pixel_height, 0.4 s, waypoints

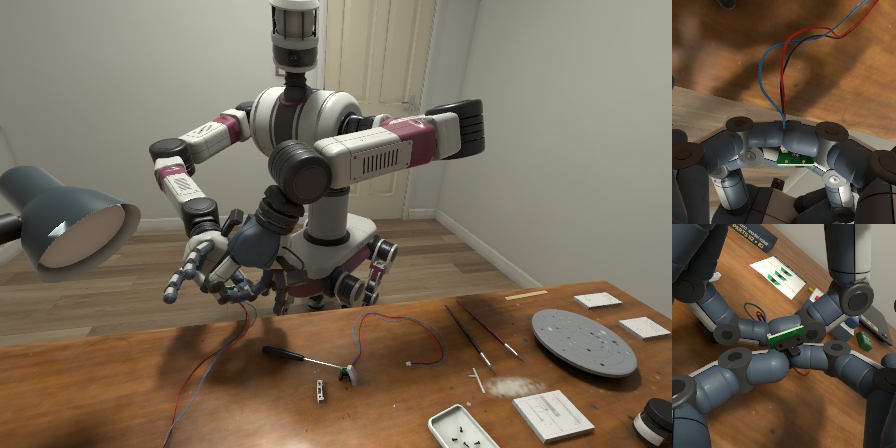R -155 319 401, 48 16 -86, -64 -61 -47, 0, tips 0 -6 123, 23 78 145, 0 10 132, -23 78 145. L -142 327 399, -43 90 -9, -66 -38 -65, 0, tips 0 7 128, 23 -77 145, 0 -5 130, -23 -78 145. Camera 403, 2 42 91, 100 -6 0

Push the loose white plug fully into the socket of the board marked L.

R229294086500499500500t500498504i500511494m500492495r500511494 L232301074500499501500t500483487i500500500m500527477r500501500
